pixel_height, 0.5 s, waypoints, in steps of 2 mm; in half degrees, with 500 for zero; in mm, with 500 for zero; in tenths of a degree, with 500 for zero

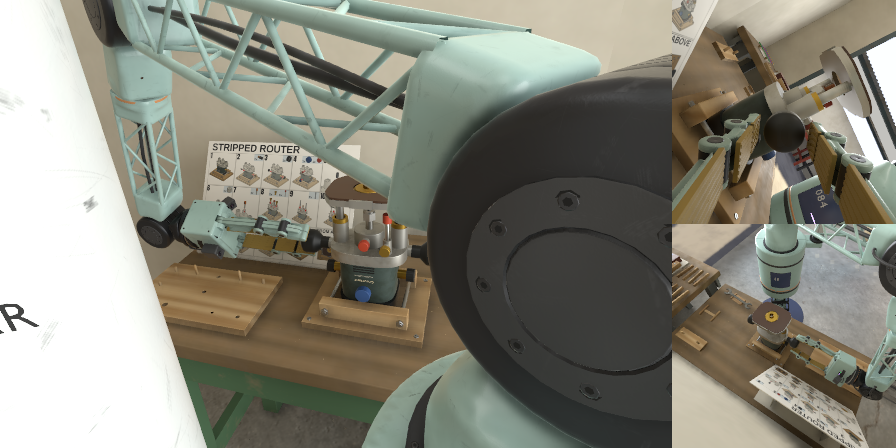R -92 377 683, 95 1 -30, -17 -82 -55, 59. Base. Camera 1276, -3 45 89, 100 6 0

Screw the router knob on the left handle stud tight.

R280226462500500500540 B500500500
